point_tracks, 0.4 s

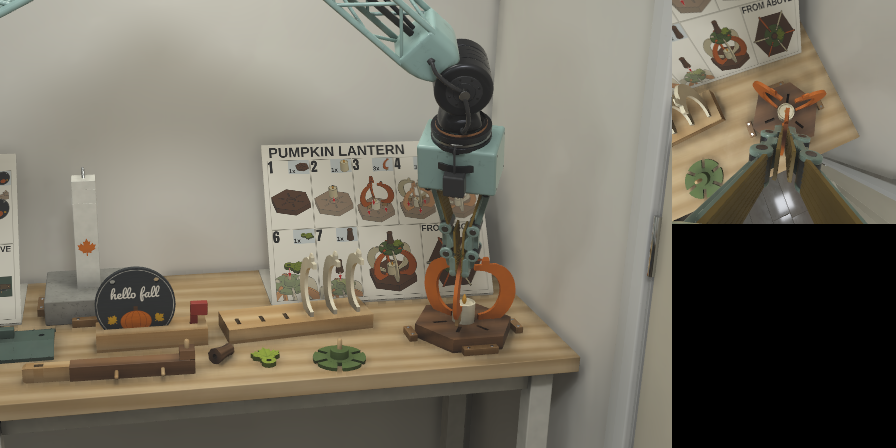R 202 59 1678, 7 79 61, 95 12 -27, 5. Camera 728, 2 -95 -31
0: (460.0, 199.8, 1.605)
1: (452.1, 258.4, 1.681)
2: (467.5, 260.5, 1.674)

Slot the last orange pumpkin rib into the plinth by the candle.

0: (459.5, 201.7, 1.605)
1: (453.5, 260.4, 1.681)
2: (465.7, 262.1, 1.676)
